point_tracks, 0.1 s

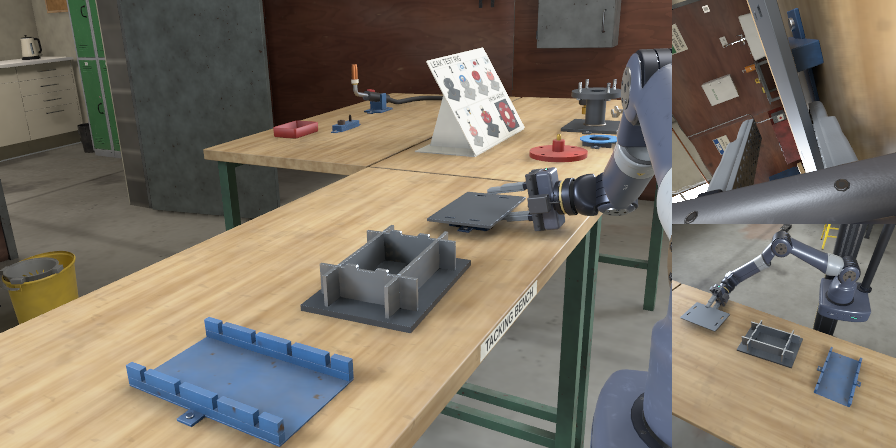R 319 -40 1289, -81 7 59, 23 95 20, 43. Base. Camera 440, -6 -94 -32
0: (557.0, 197.0, 1.219)
1: (493.2, 187.4, 1.283)
2: (498.9, 217.9, 1.296)
base: (0.000, 0.000, 0.000)

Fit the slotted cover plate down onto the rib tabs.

0: (556.8, 195.7, 1.218)
1: (494.6, 194.8, 1.286)
2: (497.1, 208.1, 1.291)
